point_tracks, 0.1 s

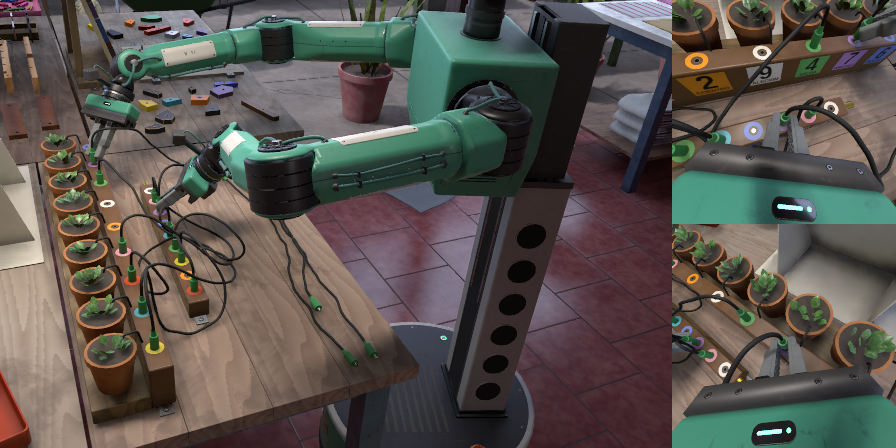R -527 -157 1467, -30 94 -17, -93 -26 24, 13. L -359 -45 1397, -78 52 35, 1 -55 84, 13. Camera 803, 8 -84 -54
0: (113.9, 101.5, 1.487)
1: (100.7, 153.1, 1.463)
2: (88.0, 149.6, 1.471)
10: (203.2, 169.4, 1.355)
11: (164.3, 197.2, 1.411)
12: (160.8, 205.3, 1.384)

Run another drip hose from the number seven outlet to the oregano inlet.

0: (113.5, 105.5, 1.491)
1: (98.7, 156.6, 1.471)
2: (90.9, 154.6, 1.476)
10: (201.9, 173.7, 1.358)
11: (163.5, 203.9, 1.410)
12: (161.4, 208.9, 1.393)
